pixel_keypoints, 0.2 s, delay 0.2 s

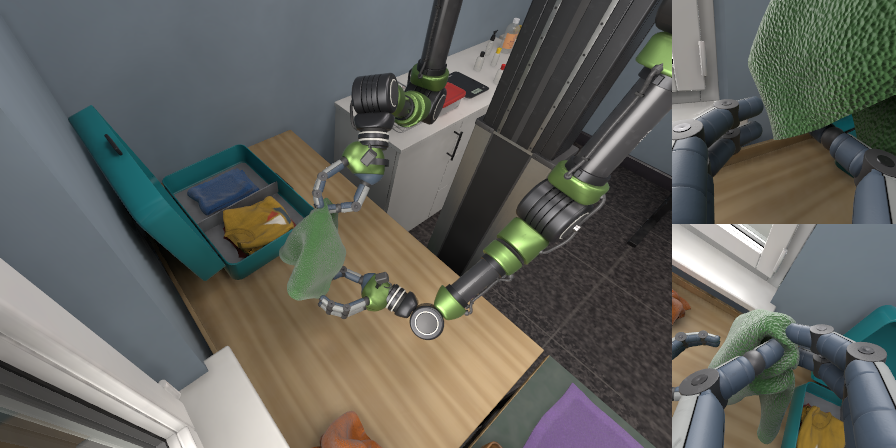R -21 -35 679, -67 74 0, -74 -66 -15, 2, tips 0 -8 140, 12 10 144, -12 12 145. L -23 151 784, -99 -4 -14, -6 -77 64, 35, tips 0 26 145, 12 -25 146, -12 -26 147. Base. Camera 942, 3 -64 -77

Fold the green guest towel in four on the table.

R529404500491475499485467501t500521487i500481490m500477489 L540596491487581488488610493t500500500i500501500m500500499 B500500500
